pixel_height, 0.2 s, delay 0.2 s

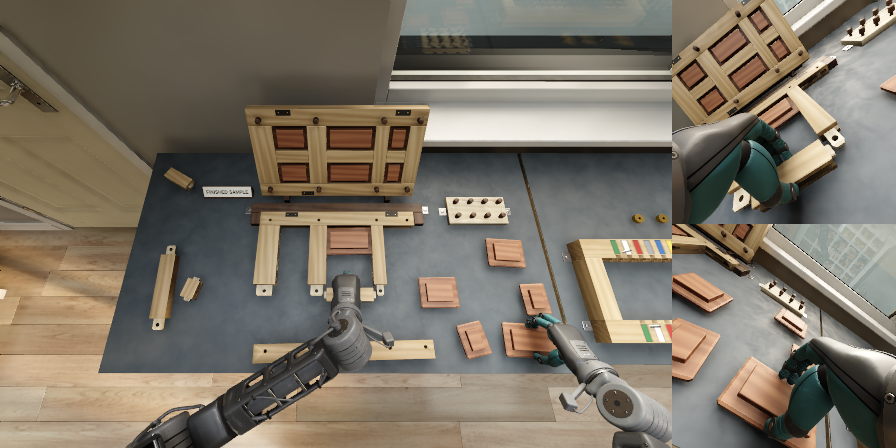R 487 755 -10, -1 100 2, 6 -2 100, 56, tips 15 10 125, 23 82 125, 7 81 125, -10 40 66. L 35 757 101, 0 100 4, 1 4 -100, 29, tips 15 -24 124, 24 -68 126, 7 -68 126, -10 -42 56. Base. Head 0 69. Camera 786, 0 93 36, 100 0 0

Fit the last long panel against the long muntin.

R534340028500500500499t499502500i500500500m500501500r500500499 L348278029500500500485t501486497i498507498m500507498r500500501 B500500500 E500500
